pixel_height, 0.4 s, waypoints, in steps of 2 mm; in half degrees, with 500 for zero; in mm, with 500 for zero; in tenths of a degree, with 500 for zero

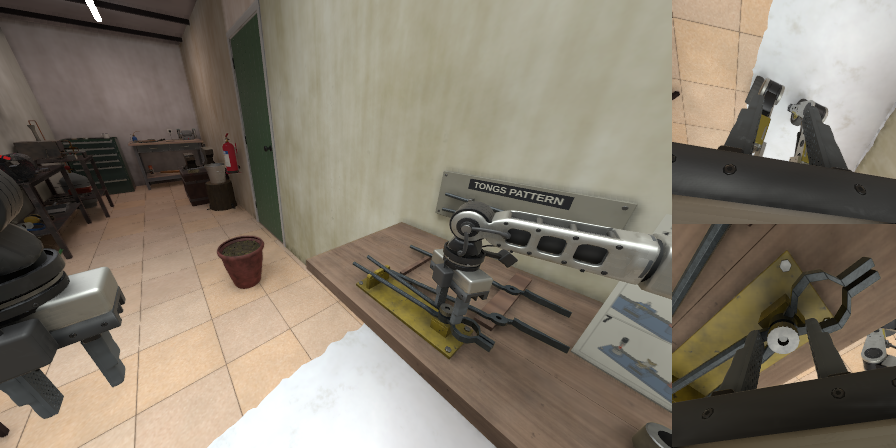R 243 371 364, 0 100 0, 20 0 -98, 42. L -271 259 145, 0 100 0, 81 0 59, 40. Base. Camera 1261, 0 42 91, 100 0 0

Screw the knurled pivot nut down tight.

R448306448500501500500 L083385501 B500500500
